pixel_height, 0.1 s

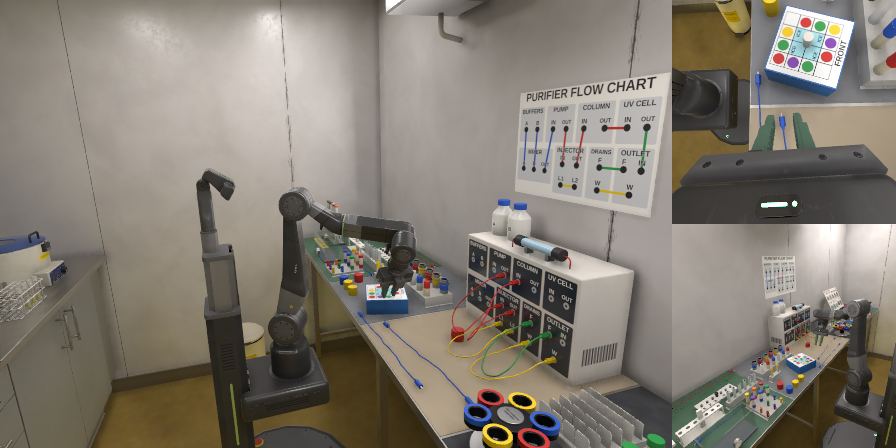R 158 555 1272, -16 87 48, 95 -1 32, 26. Base. Camera 683, -1 23 97, 100 4 0

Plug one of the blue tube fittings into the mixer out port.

R388303088500498500500
